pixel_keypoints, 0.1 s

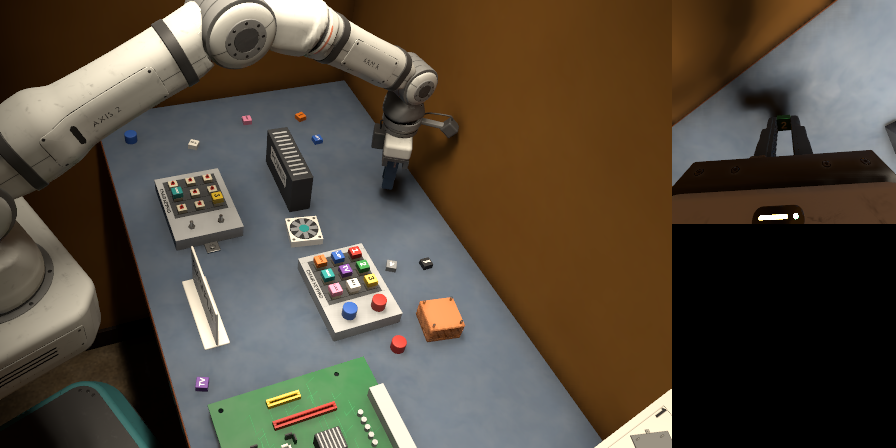R 100 -88 1277, -12 70 71, -9 70 -71, 17. Camera 880, 12 -69 -71

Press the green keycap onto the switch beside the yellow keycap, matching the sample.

R552337478541409475541419484
